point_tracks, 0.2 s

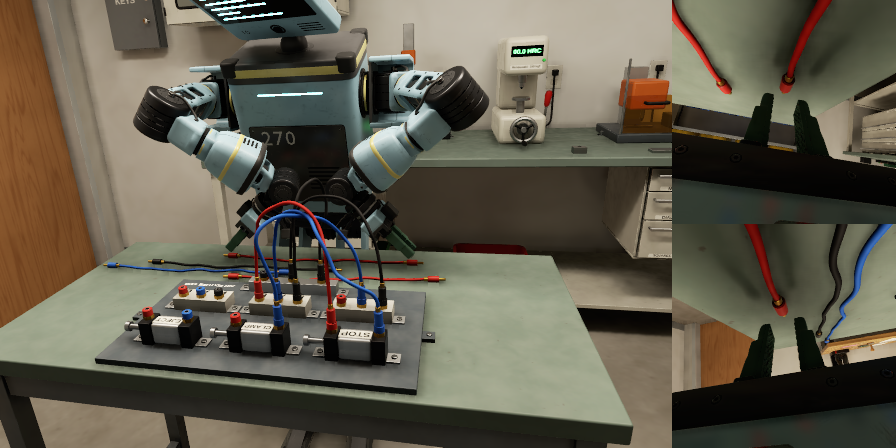R -254 48 1201, -65 65 40, -22 35 -91, 24. L 168 58 1106, 72 69 7, 24 -34 91, 24. Base. Camera 478, -6 -94 -34
0: (261.3, 210.5, 1.153)
1: (236.7, 238.9, 1.221)
2: (229.5, 245.7, 1.181)
10: (370.5, 212.2, 1.098)
11: (408.9, 244.7, 1.126)
12: (406.9, 252.1, 1.086)
base: (0.000, 0.000, 0.000)

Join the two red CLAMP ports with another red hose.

0: (262.0, 217.9, 1.159)
1: (237.7, 245.8, 1.227)
2: (230.5, 252.8, 1.187)
10: (370.8, 220.1, 1.101)
11: (408.9, 251.9, 1.131)
12: (407.5, 259.6, 1.091)
